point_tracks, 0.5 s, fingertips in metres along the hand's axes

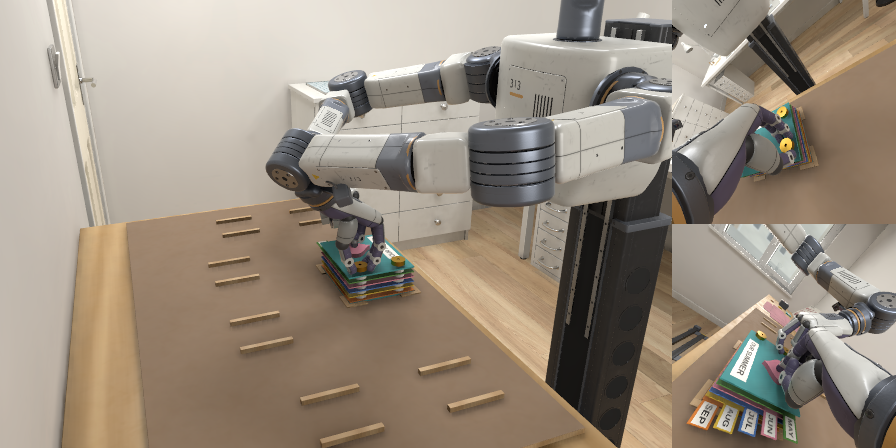R 29 31 1071, 18 98 -11, 28 -16 -95, 0, tips 21 44 81, 17 50 125, 6 43 75, -10 40 66, -22 39 60. L 39 67 991, 1 91 40, -85 22 -47, 16, tips 17 -32 124, 24 -62 125, 6 -64 125, -10 -43 56, -22 -42 51. Base. Camera 518, -2 -92 -39
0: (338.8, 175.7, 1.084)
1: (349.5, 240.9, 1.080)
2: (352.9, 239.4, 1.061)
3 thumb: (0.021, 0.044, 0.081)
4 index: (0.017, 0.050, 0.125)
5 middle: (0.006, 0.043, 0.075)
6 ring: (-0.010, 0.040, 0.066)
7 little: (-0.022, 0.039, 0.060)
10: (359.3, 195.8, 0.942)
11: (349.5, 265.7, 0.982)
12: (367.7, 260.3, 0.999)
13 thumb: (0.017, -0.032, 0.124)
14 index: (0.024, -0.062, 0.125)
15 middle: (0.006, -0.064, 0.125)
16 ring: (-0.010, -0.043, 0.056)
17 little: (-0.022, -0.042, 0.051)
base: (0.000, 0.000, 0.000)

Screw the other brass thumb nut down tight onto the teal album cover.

0: (338.9, 177.0, 1.085)
1: (349.6, 242.1, 1.082)
2: (353.0, 240.6, 1.063)
4 index: (0.016, 0.054, 0.125)
10: (359.3, 195.2, 0.945)
11: (353.1, 261.3, 0.997)
12: (364.5, 264.0, 0.987)
13 thumb: (0.015, -0.044, 0.120)
14 index: (0.023, -0.058, 0.124)
15 middle: (0.006, -0.058, 0.123)
16 ring: (-0.011, -0.043, 0.056)
